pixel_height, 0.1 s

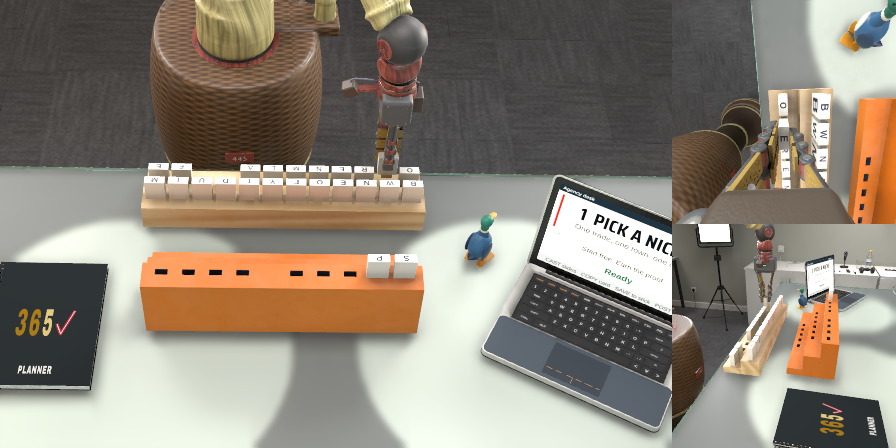R 161 1488 1398, -1 100 0, 2 0 -100, 15. Camera 1590, 3 77 64, 100 -4 0

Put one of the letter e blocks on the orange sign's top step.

R388143146500500500493
